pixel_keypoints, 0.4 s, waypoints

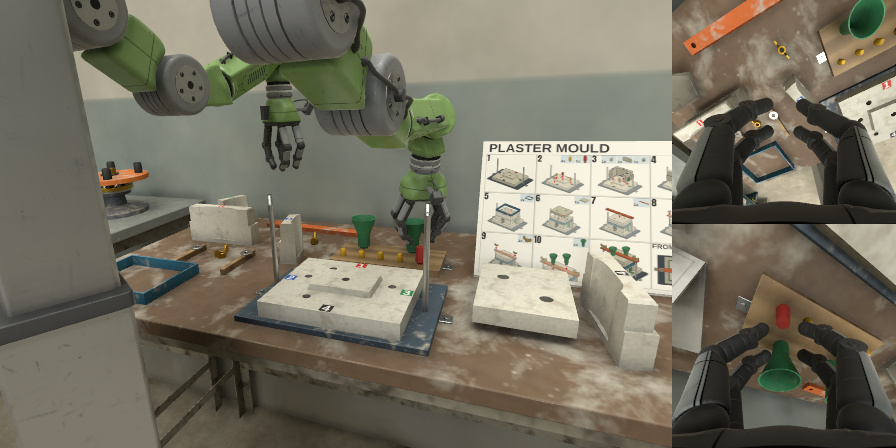R 180 21 906, 1 88 48, -99 8 -13, 32, tips 18 -24 147, 18 24 147, -18 24 147, -18 -24 146. L -124 -146 992, 4 96 29, 61 21 -76, 24, tips 18 20 146, 18 -20 147, -18 -20 147, -18 20 147. Base. Camera 371, -4 -96 -29

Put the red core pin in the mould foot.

R586443502593517503568519502t500500500i500500500m500500500r500500500 L444331499454409496442407502t500500500i500499500m500499500r500501500 B500500500
